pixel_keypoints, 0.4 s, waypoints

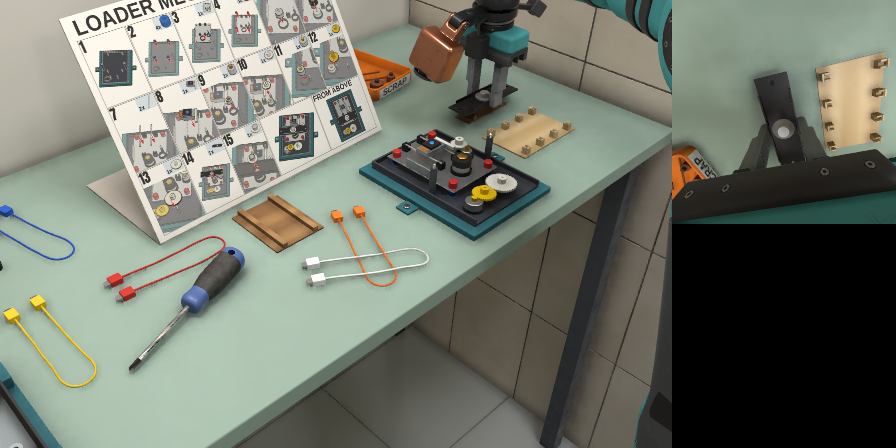R 246 -216 1236, 1 80 60, 67 44 -60, 37. Base. Camera 1460, 0 -80 -61

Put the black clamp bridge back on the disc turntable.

R655171430640279426650286443 B500500499
